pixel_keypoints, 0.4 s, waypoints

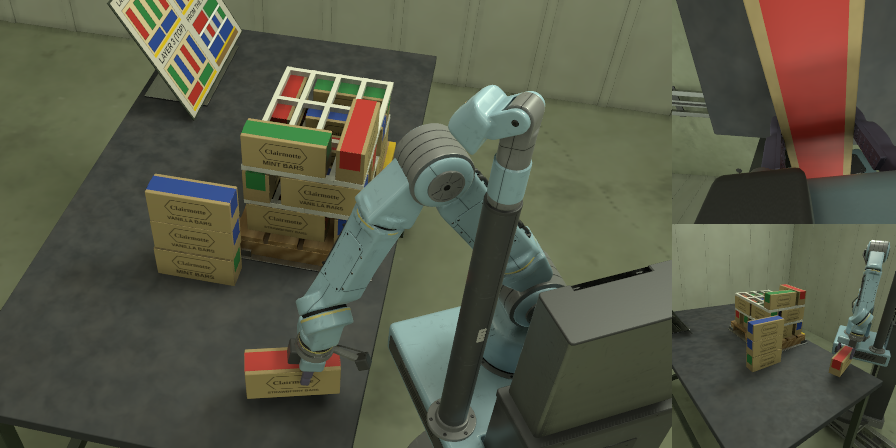R -56 280 1489, -19 70 69, -8 -71 70, 57. Base. Camera 2072, 3 -70 -71

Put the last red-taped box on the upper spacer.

R477596465466684468464638465 B500500500
